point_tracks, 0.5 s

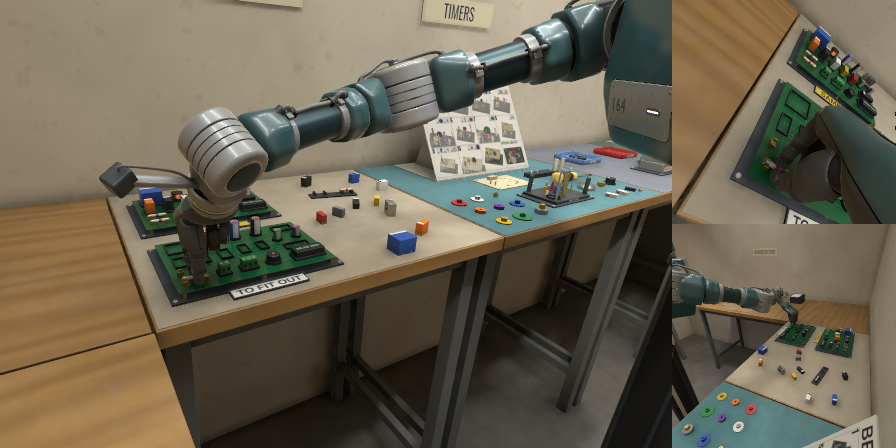R -196 69 593, -7 92 38, -49 -36 79, 0, tips 14 39 125, 16 55 126, 6 44 69, -10 41 61, -22 40 56. Base. Camera 1178, 5 -92 -38
0: (190.2, 190.9, 0.547)
1: (197.2, 275.6, 0.585)
2: (193.9, 269.1, 0.601)
3: (0.014, 0.039, 0.125)
4: (0.016, 0.055, 0.126)
5: (0.006, 0.044, 0.069)
6: (-0.010, 0.041, 0.061)
7: (-0.022, 0.040, 0.056)
base: (0.000, 0.000, 0.000)

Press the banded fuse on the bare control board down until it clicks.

0: (189.6, 191.0, 0.547)
1: (196.7, 276.0, 0.584)
2: (193.1, 268.9, 0.602)
3: (0.015, 0.033, 0.125)
4: (0.015, 0.061, 0.126)
5: (0.006, 0.044, 0.071)
6: (-0.010, 0.041, 0.062)
7: (-0.022, 0.039, 0.057)
